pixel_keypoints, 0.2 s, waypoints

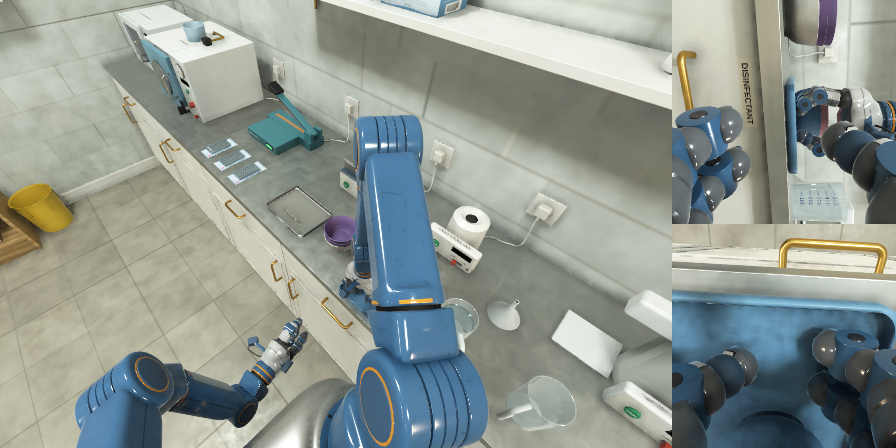R 76 197 886, 0 65 76, -68 -55 48, 30, tips 0 -27 116, 15 25 117, -15 26 118. L -109 296 837, 56 -61 56, 2 -67 -74, 44, tips 0 34 116, 15 -33 118, -15 -32 118. Camera 835, 0 -65 -76

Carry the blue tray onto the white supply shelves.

R525569503531611500517591505t500500500i500500500m500500500 L430714500459652504461664496t500500500i500500500m500500500
